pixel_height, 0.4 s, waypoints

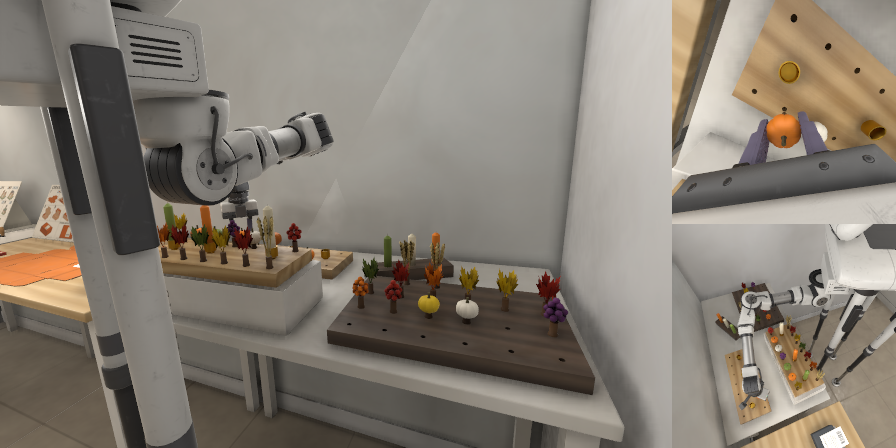R -322 285 1069, 0 100 -1, 93 0 38, 39. Base. Camera 382, -1 23 97, 100 5 0

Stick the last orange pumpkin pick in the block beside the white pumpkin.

R243240086502500500495 B499500500
